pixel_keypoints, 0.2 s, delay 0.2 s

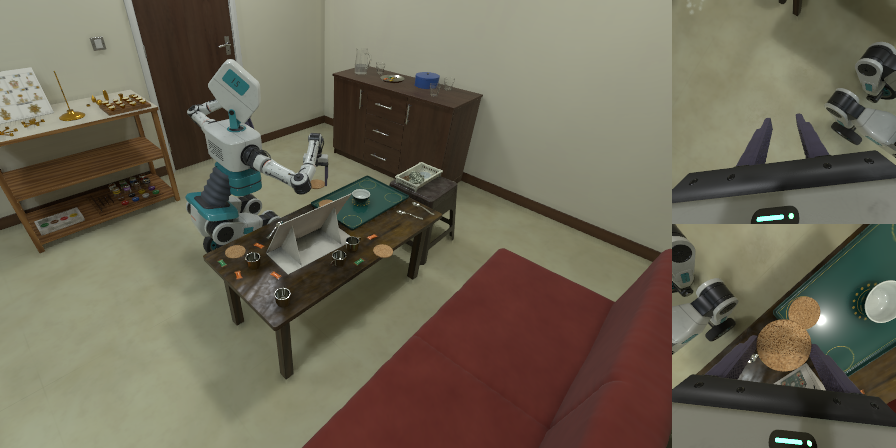R -110 -228 2106, -1 80 59, 100 6 -6, 98. L -551 -589 2519, 24 79 56, -8 59 -80, 45. Base. Camera 1245, 2 -81 -59

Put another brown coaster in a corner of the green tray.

R479408500471436500489438500 L410341500415369500418363500 B586500509
